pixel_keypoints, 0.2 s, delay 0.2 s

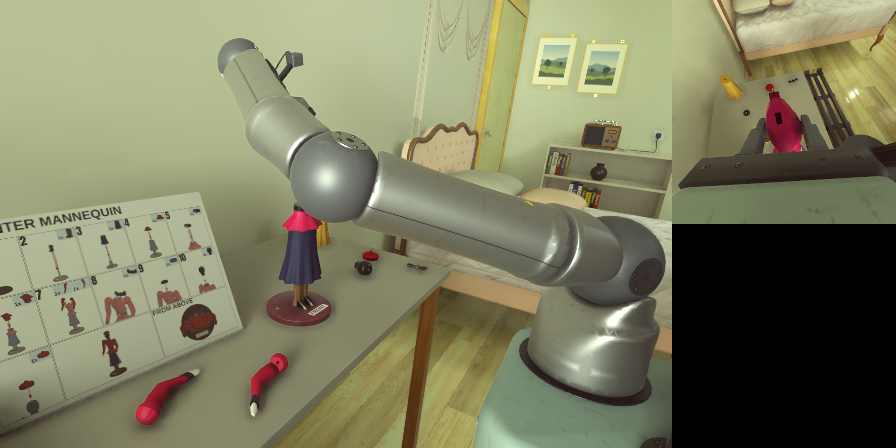R -55 -165 901, 46 46 76, 76 24 -60, 47. Base. Camera 487, 7 -95 -29

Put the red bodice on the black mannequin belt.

R440327503462380500483387504 B500500500
